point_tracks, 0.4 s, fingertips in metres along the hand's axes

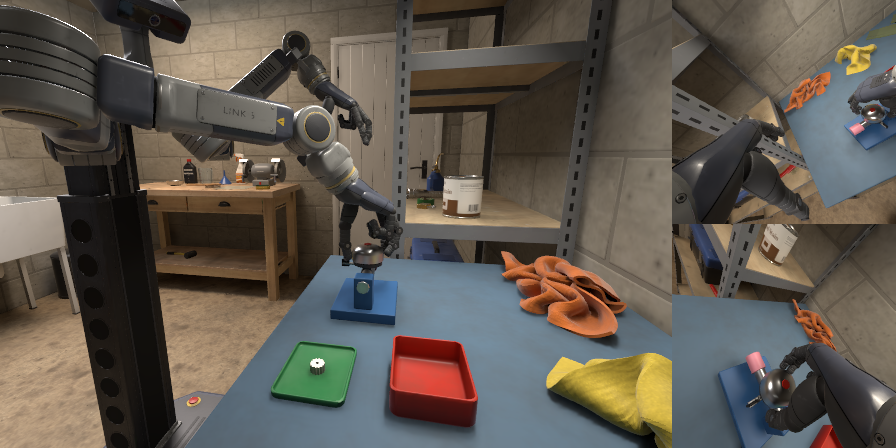R 58 48 588, 1 98 21, 92 -9 37, 62, tips 15 8 124, 23 85 125, 6 86 125, -10 41 66, -22 39 59. L 14 -202 773, 1 98 21, -98 -3 19, 96, tips 15 12 123, 23 -106 124, 6 -106 125, -10 -40 66, -21 -39 60. Base. Camera 279, -1 -98 -21
0: (367.1, 183.8, 0.563)
1: (346.0, 252.1, 0.573)
2: (385.8, 246.8, 0.603)
3 thumb: (0.015, 0.008, 0.124)
4 index: (0.023, 0.085, 0.125)
5 middle: (0.006, 0.086, 0.125)
6 ring: (-0.010, 0.041, 0.066)
7 little: (-0.022, 0.039, 0.059)
10: (340.5, 86.0, 0.747)
11: (317.4, 139.5, 0.784)
12: (364.7, 138.7, 0.762)
13 thumb: (0.015, 0.012, 0.123)
14 index: (0.023, -0.106, 0.124)
15 middle: (0.006, -0.106, 0.125)
16 ring: (-0.010, -0.040, 0.066)
17 little: (-0.021, -0.039, 0.060)
base: (0.000, 0.000, 0.000)

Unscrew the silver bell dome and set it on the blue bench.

0: (367.6, 183.4, 0.564)
1: (344.9, 247.5, 0.599)
2: (389.2, 250.4, 0.579)
5 middle: (0.007, 0.086, 0.125)
6 ring: (-0.010, 0.041, 0.065)
7 little: (-0.021, 0.040, 0.059)
10: (340.5, 85.9, 0.747)
11: (317.3, 139.4, 0.784)
12: (364.7, 138.6, 0.762)
16 ring: (-0.009, -0.040, 0.067)
